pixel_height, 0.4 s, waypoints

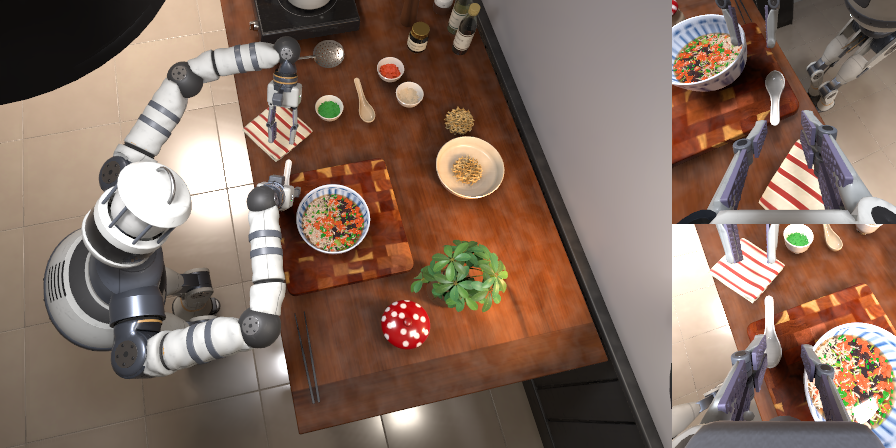R -104 1223 550, 15 85 51, 98 -7 -18, 44. L -121 1229 716, -9 79 -61, -98 4 19, 43. Camera 1382, 2 94 35, 100 -2 0

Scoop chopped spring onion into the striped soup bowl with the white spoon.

R291234166482508493500 L287150130496494504500
